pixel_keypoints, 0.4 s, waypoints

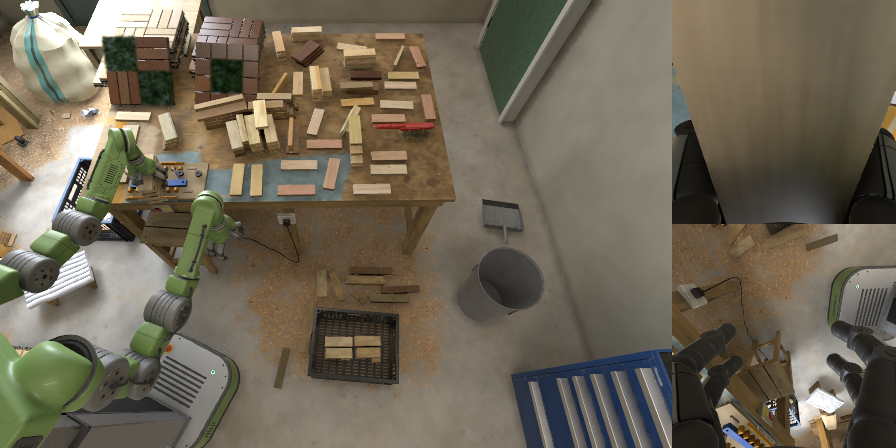R -373 65 1258, -2 45 89, -42 80 -42, 90, tips 18 -53 147, 18 53 147, -18 53 147, -18 -53 147. L -704 -158 1403, -2 45 89, -98 16 -10, 43, tips 19 29 145, 18 -31 146, -18 -31 146, -18 29 146. Base. Camera 2091, 2 -45 -89

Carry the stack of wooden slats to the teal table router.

R384504500402505501383548498t500500500i500501500m500501500r500499500 L305410499313439499326436498t499472489i499537486m499539483r499465486 B505507499
